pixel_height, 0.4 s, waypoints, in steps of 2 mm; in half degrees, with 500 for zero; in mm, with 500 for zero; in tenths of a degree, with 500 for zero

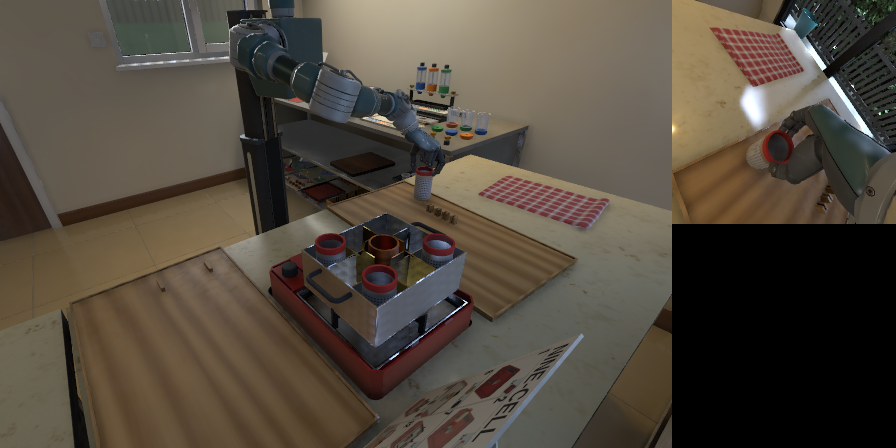R 274 418 1050, 0 100 0, 93 0 -38, 46, tips 15 15 124, 24 77 125, 6 75 125, -10 40 59, -21 39 54. Base. Camera 1277, -1 50 86, 100 2 0

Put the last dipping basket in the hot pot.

R424162447500500500485t502526495i498486498m500488497r499501498l500501498
